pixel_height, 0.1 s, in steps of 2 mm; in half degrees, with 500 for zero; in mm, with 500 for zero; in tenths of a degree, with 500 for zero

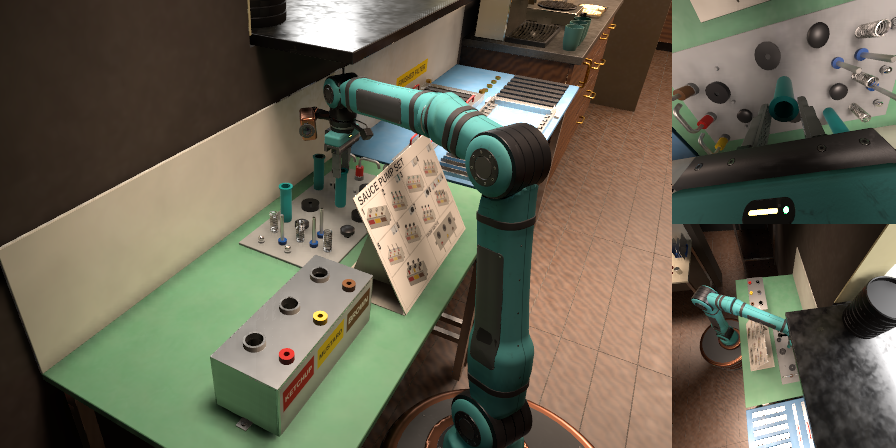R 34 710 1369, 1 100 0, -49 0 -87, 38. Base. Camera 1666, 2 54 84, 100 -3 0

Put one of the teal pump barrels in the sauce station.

R337175487498499498490 B500500500
